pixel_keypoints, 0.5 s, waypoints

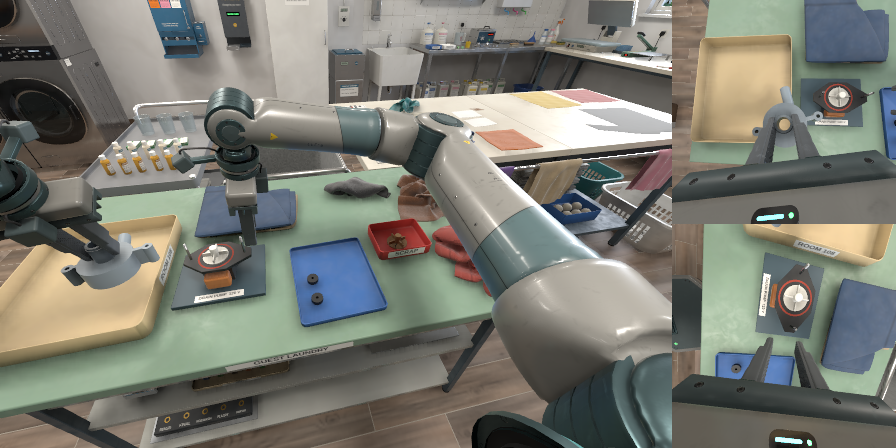R -187 16 601, -13 66 74, -22 -74 63, 41. L -416 45 485, -15 46 88, 93 -23 28, 29. Base. Head -25 40. Camera 557, 0 -77 -64

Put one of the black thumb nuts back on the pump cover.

R472497602481568570469544567 L327427679367475639348477661 B500500500
